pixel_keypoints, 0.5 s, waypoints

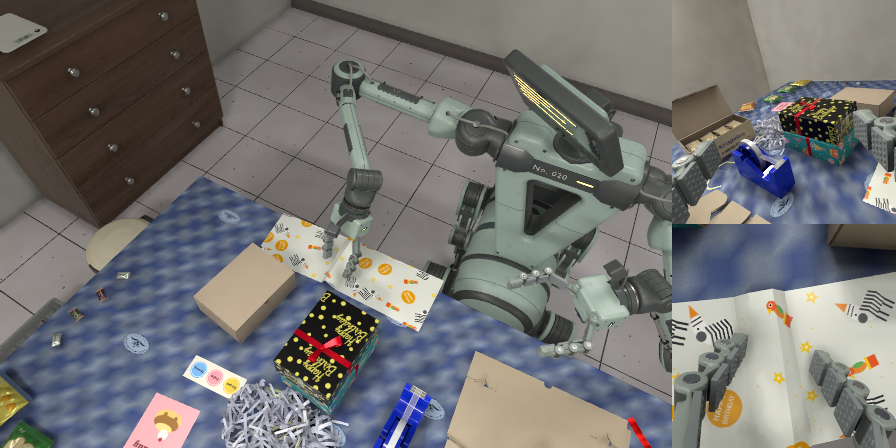R 2 91 1130, -24 76 60, -67 -58 46, 69. L 323 160 786, -98 17 -5, -17 -78 60, 116. Camera 972, 1 -61 -79

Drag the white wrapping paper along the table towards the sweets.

R468469539470538540449510534 L751617500669586500702692500
